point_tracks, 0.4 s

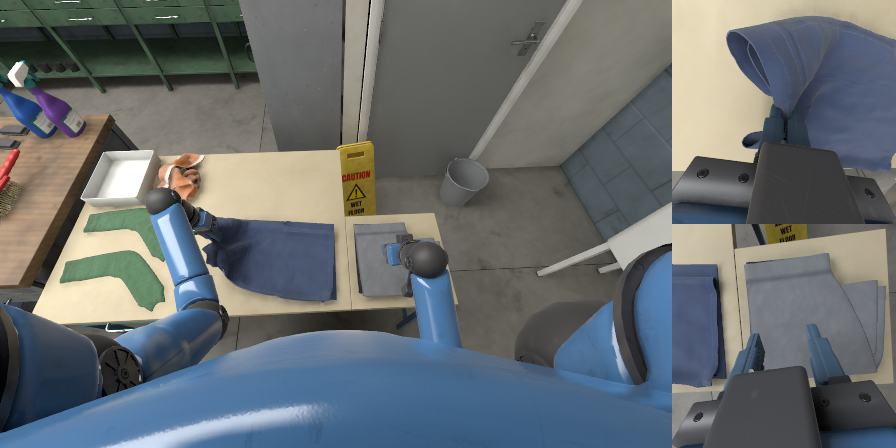R 167 69 753, -7 -1 100, 99 -12 7, 50. L -388 40 855, 17 42 89, 98 -14 -12, 8. Base. Camera 1685, 0 -48 -88
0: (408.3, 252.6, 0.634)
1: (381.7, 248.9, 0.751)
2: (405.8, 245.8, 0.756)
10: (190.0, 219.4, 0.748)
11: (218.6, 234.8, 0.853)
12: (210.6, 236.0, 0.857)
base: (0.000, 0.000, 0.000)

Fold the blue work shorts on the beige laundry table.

0: (408.3, 252.7, 0.634)
1: (381.8, 248.9, 0.751)
2: (405.8, 245.9, 0.756)
10: (191.2, 218.1, 0.740)
11: (219.6, 233.6, 0.846)
12: (212.2, 234.7, 0.849)
